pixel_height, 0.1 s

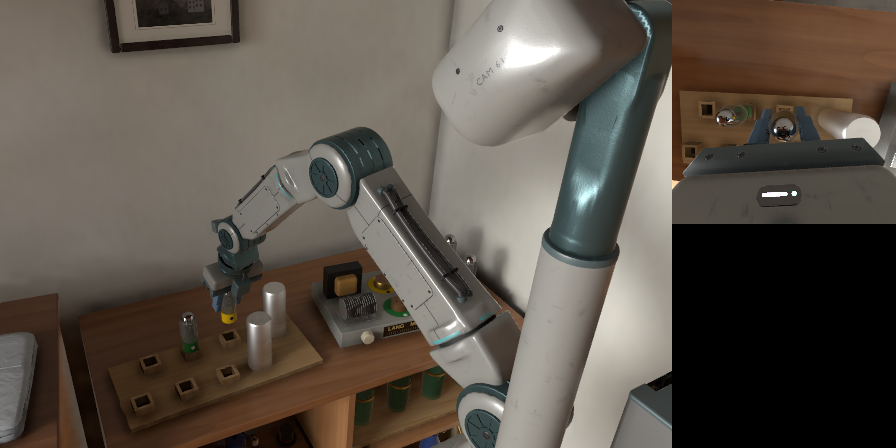R -199 803 1066, -22 93 29, 80 0 61, 35. Base. Camera 921, 2 50 87, 100 -3 0

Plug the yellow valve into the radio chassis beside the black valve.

R229277171500502500490 B500500500
